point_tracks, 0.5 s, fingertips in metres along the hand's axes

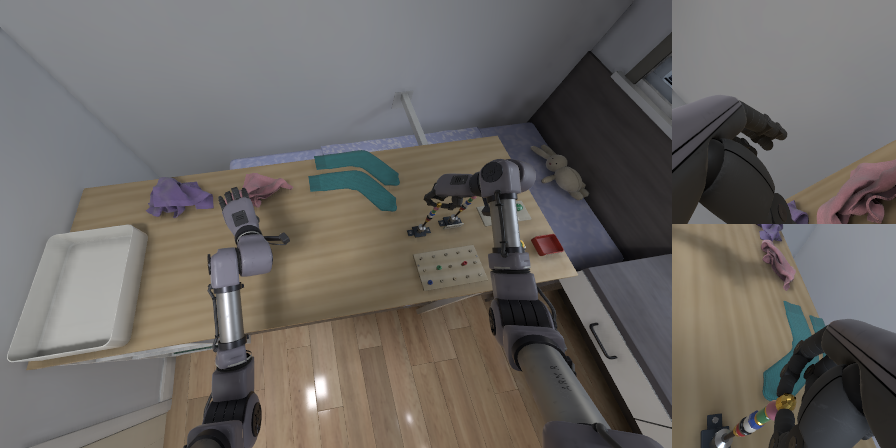R 313 -56 776, 1 44 90, -89 -41 21, 2, tips 14 33 108, 22 56 109, 5 44 69, -11 40 61, -27 37 55. L -262 -41 745, -30 -9 95, 31 93 18, 96, tips 15 12 123, 26 -105 124, 5 -106 125, -16 -106 122, -40 -102 103. Base. Camera 1673, 0 -43 -90
0: (452.4, 182.4, 0.669)
1: (439.7, 206.4, 0.774)
2: (432.9, 203.6, 0.779)
3 thumb: (0.014, 0.033, 0.108)
4 index: (0.022, 0.056, 0.109)
5 middle: (0.005, 0.044, 0.069)
6 ring: (-0.011, 0.040, 0.061)
7 little: (-0.027, 0.037, 0.055)
10: (244.9, 210.8, 0.631)
11: (253.8, 227.4, 0.756)
12: (239.2, 190.5, 0.734)
13 thumb: (0.015, 0.012, 0.123)
14 index: (0.026, -0.105, 0.124)
15 middle: (0.005, -0.106, 0.125)
16 ring: (-0.016, -0.106, 0.122)
17 little: (-0.040, -0.102, 0.103)
base: (0.000, 0.000, 0.000)

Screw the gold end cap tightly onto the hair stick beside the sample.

0: (454.2, 182.7, 0.668)
1: (438.3, 207.9, 0.772)
2: (436.8, 202.3, 0.780)
3 thumb: (0.017, 0.044, 0.104)
4 index: (0.021, 0.046, 0.104)
5 middle: (0.005, 0.044, 0.064)
6 ring: (-0.011, 0.041, 0.057)
7 little: (-0.027, 0.039, 0.052)
10: (245.0, 210.8, 0.631)
11: (253.8, 227.3, 0.756)
12: (239.2, 190.3, 0.734)
